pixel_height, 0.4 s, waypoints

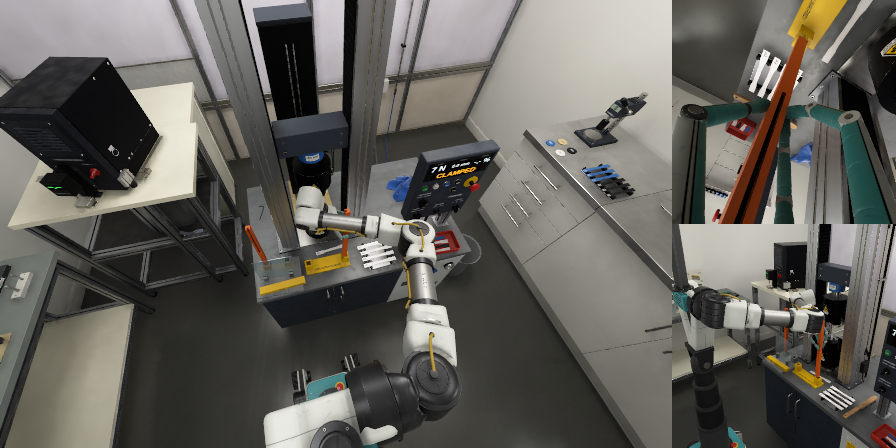R 36 976 593, 44 89 11, -24 0 97, 10, tips 0 -24 199, 5 3 197, -4 3 197. Base. Head -15 57. Camera 1245, 0 84 54, 100 0 0

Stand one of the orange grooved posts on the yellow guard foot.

R345230265500500500518t500534488i485475487m514475488 B500500500 E500499
